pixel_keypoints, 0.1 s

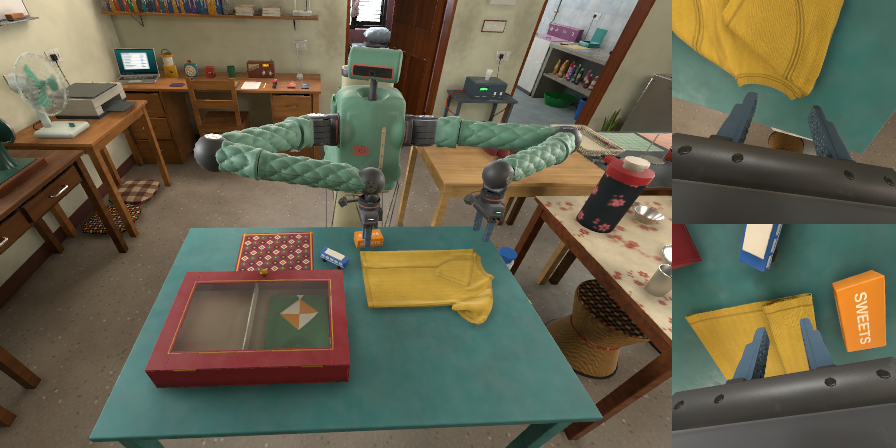R 103 52 1072, -2 87 49, -6 -49 87, 37. L 496 29 1079, -2 88 48, -5 -48 87, 59. Base. Camera 813, 3 -78 -63

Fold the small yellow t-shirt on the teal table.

R532472470531528472529511480 L657456460641494471654515462 B500500500
